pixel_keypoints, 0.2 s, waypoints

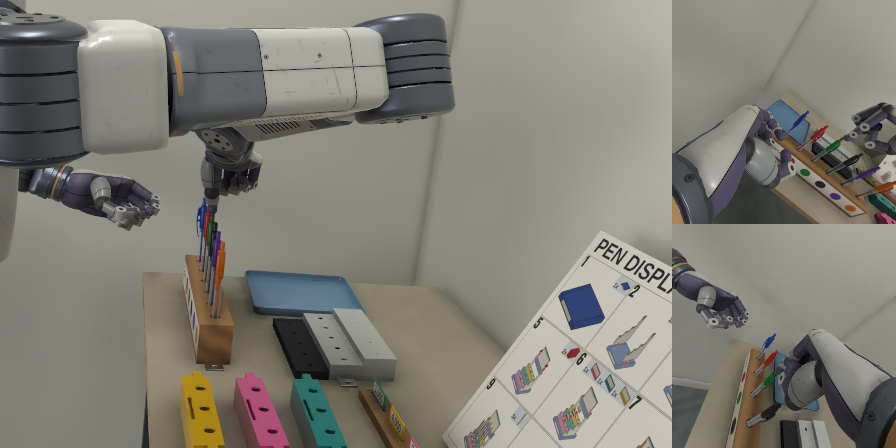R -177 -25 1268, -20 84 51, 7 -51 86, 0, tips 21 44 80, 17 49 125, 7 43 75, -10 40 66, -22 39 60. L -297 -10 1359, 72 55 -43, -57 12 -81, 7, tips 18 -31 106, 18 -63 108, 6 -44 74, -10 -41 66, -22 -39 60. Camera 1245, 13 -96 -23

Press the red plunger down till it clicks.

R390364501379478502381468501t500500500i499500500m500500500r500500500l500500501 L264429500303490499317487501t500500501i500500500m500500500r500500500l500500500
